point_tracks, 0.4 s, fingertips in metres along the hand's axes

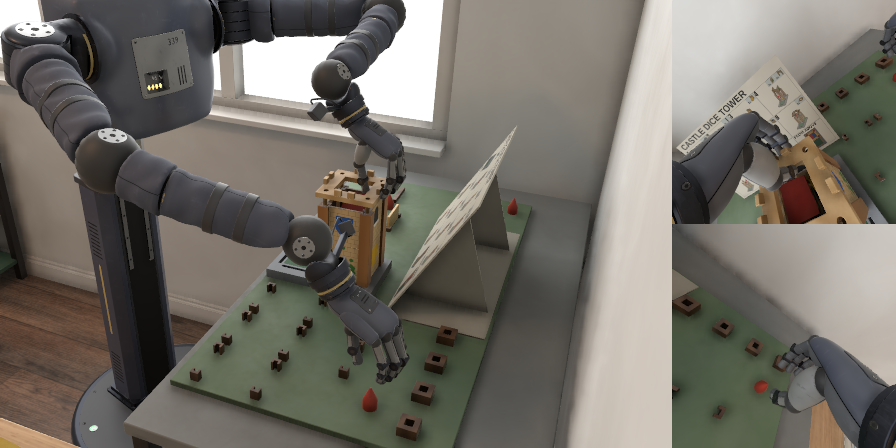R 57 210 1033, -2 88 48, 91 21 -35, 34, tips 15 22 125, 21 71 125, 4 72 125, -12 72 122, -28 73 109. L 79 -63 1276, -1 88 47, -92 -20 35, 21, tips 14 -22 124, 21 -59 126, 4 -59 126, -12 -58 122, -28 -54 109. Base. Camera 784, 2 -88 -48
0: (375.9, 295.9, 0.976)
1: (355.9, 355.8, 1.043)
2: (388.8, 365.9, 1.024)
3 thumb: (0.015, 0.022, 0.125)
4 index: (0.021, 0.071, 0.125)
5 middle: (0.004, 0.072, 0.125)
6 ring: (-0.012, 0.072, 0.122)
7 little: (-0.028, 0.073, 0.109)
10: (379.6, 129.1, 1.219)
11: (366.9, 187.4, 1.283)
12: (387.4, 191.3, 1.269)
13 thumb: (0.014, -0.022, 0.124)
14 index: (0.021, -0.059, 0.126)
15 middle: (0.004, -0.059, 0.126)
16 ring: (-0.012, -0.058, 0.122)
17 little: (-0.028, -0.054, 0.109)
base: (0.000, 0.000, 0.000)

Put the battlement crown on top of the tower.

0: (375.9, 295.9, 0.976)
1: (355.8, 355.7, 1.043)
2: (388.9, 365.9, 1.024)
5 middle: (0.004, 0.071, 0.125)
7 little: (-0.028, 0.074, 0.109)
10: (379.7, 132.6, 1.222)
11: (370.6, 191.3, 1.284)
12: (383.7, 193.9, 1.275)
13 thumb: (0.013, -0.050, 0.116)
14 index: (0.020, -0.043, 0.120)
15 middle: (0.004, -0.052, 0.123)
16 ring: (-0.012, -0.054, 0.120)
